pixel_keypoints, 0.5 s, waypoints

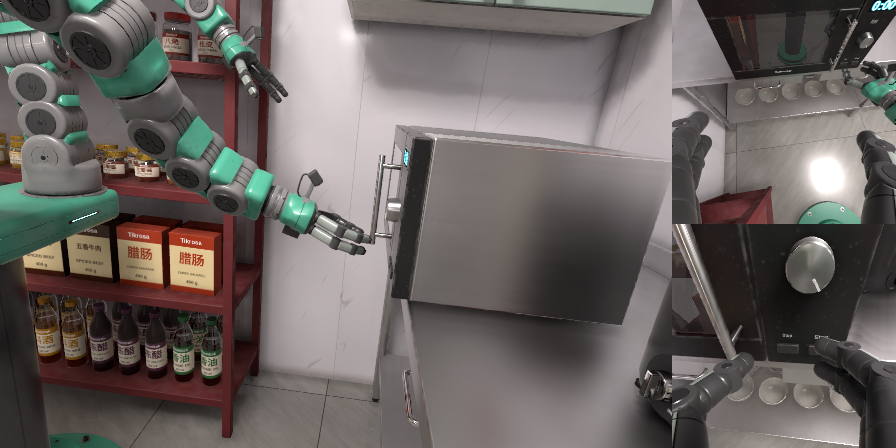R 41 24 739, 91 38 15, 4 28 -96, 53, tips 0 -36 145, 12 34 146, -12 35 146. L -163 -312 955, 59 80 6, -26 27 -93, 126, tips 0 75 145, 12 -74 147, -12 -74 147. Camera 1123, 9 -96 -28

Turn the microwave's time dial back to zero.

R467466487534471461534488449t500500500i500500500m500500500 L401243500
